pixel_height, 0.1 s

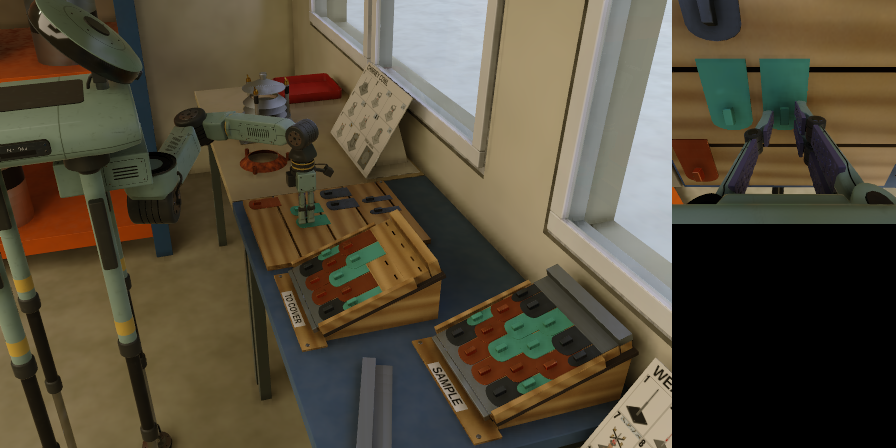R -93 913 1623, 0 100 0, 28 0 -96, 26. Base. Camera 942, 0 50 86, 100 0 0

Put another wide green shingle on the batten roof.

R304215022500500500500
